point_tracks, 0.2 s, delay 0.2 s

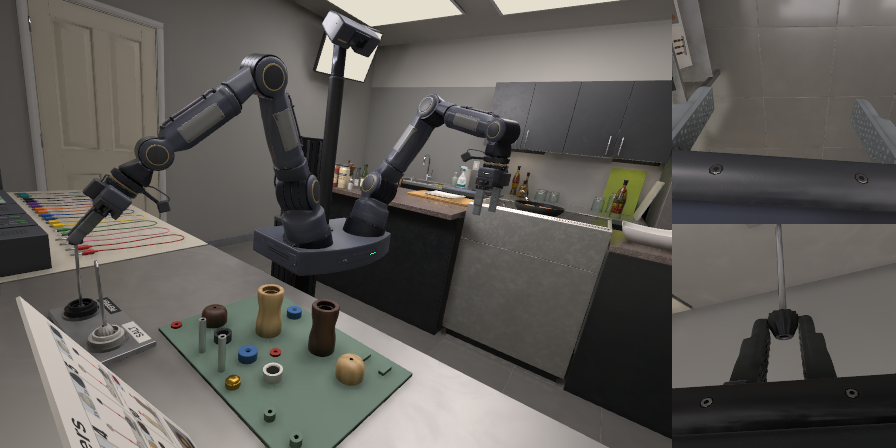R -521 22 664, -60 78 -19, 59 27 -76, 22. L 443 -44 984, -11 96 25, 70 -10 70, 110. Base. Camera 1291, 11 -96 -25
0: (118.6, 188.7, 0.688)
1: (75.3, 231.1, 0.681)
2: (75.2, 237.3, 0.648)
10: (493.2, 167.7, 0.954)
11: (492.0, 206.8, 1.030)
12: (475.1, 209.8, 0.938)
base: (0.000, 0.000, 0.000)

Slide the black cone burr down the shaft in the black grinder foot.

0: (119.4, 208.7, 0.698)
1: (76.7, 251.2, 0.688)
2: (76.7, 257.0, 0.661)
